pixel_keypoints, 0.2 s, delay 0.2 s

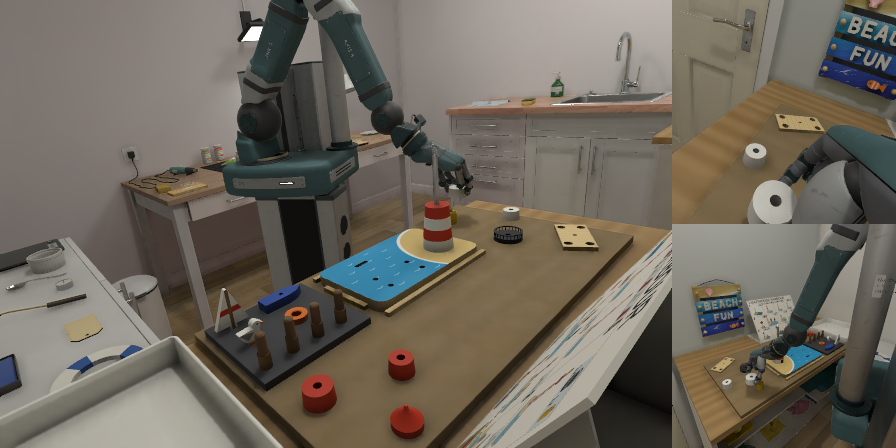R 288 -83 977, 44 72 54, 62 19 -76, 23, tips 15 20 124, 16 71 125, 6 44 67. Base. Camera 1239, -12 -93 -34

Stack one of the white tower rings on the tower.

R599333420612403416622405424t501513498i501487498m500500496 B500500500
